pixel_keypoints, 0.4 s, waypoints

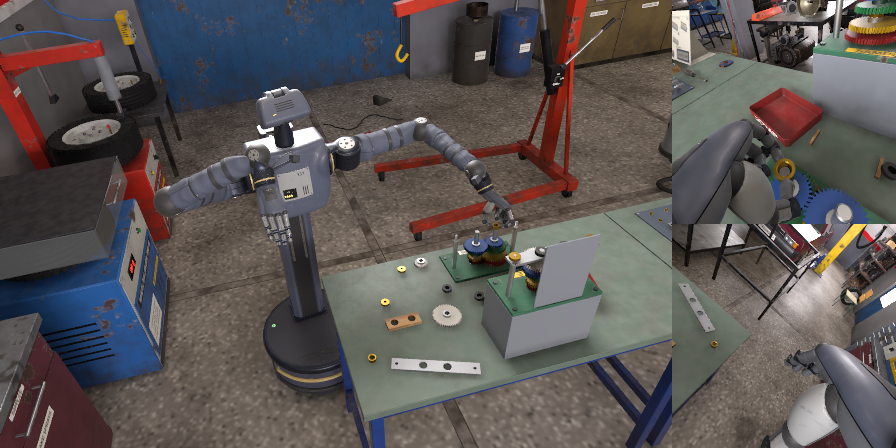R -155 15 1374, 9 80 60, 33 54 -77, 96, tips 15 -12 123, 21 106 124, 4 106 125, -13 107 122, -28 104 102. L 572 16 1688, -11 97 20, -92 -17 36, 11, tips 17 -29 106, 18 -65 107, 6 -44 66, -10 -42 58, -22 -41 53. Base. Camera 1230, -9 -80 -60

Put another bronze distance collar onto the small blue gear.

R439455500 L663458502655506501660507503t500497499i500503499m500500500r500499499l500500500 B500500500
